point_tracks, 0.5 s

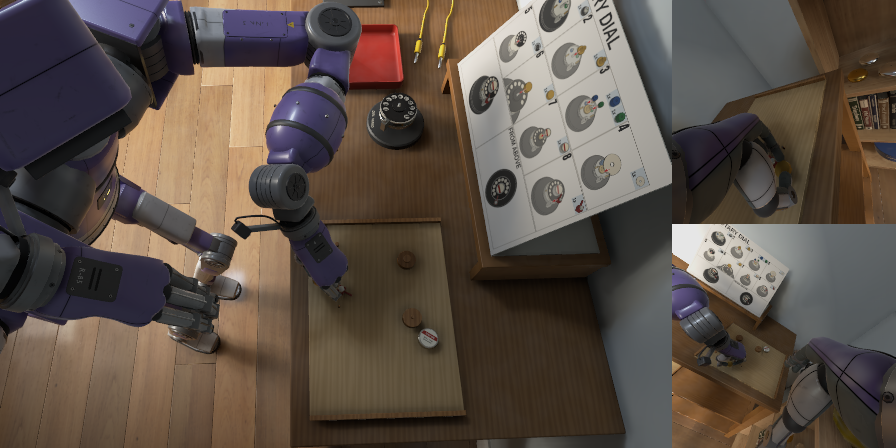R -199 85 536, -2 40 92, 100 5 0, 96, tips 15 -12 123, 21 106 124, 4 106 125, -13 107 122. L -30 102 866, -2 39 92, -67 -69 28, 7, tips 17 -30 107, 18 -62 108, 6 -44 68, -10 -42 60. Base. Camera 1732, 2 -40 -92
0: (112.8, 265.2, 0.426)
1: (103.9, 296.4, 0.536)
2: (208.0, 301.9, 0.536)
3: (0.015, -0.012, 0.123)
4: (0.021, 0.106, 0.124)
5: (0.004, 0.106, 0.125)
6: (-0.013, 0.107, 0.122)
10: (317.2, 257.9, 0.756)
11: (313.2, 274.3, 0.870)
12: (323.2, 285.3, 0.862)
13: (0.017, -0.030, 0.107)
14: (0.018, -0.062, 0.108)
15: (0.006, -0.044, 0.068)
16: (-0.010, -0.042, 0.060)
base: (0.000, 0.000, 0.000)

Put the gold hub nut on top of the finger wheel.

10: (325.8, 229.3, 0.727)
11: (320.0, 252.0, 0.840)
12: (331.4, 259.5, 0.835)
13: (0.017, -0.033, 0.105)
14: (0.018, -0.059, 0.107)
15: (0.006, -0.044, 0.067)
16: (-0.010, -0.041, 0.059)
